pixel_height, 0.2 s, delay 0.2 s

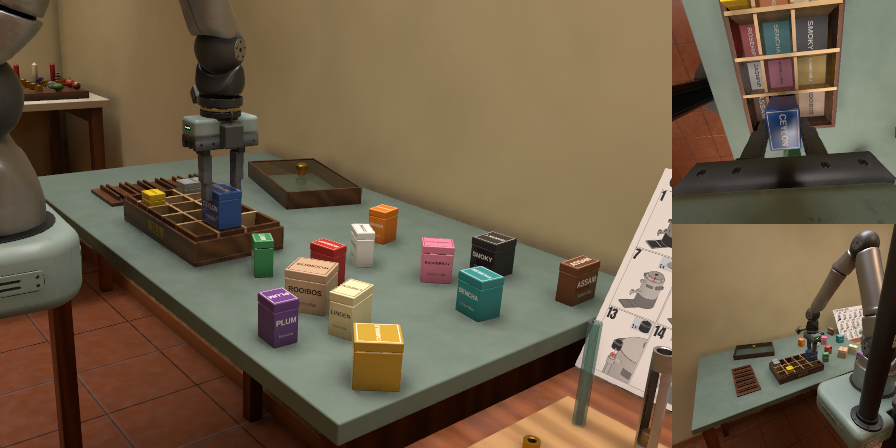R -172 304 1098, 0 100 0, 79 0 61, 41. Base. Camera 411, 1 31 95, 100 -4 0

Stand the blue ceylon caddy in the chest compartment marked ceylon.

R221210073500500500490 B500500500
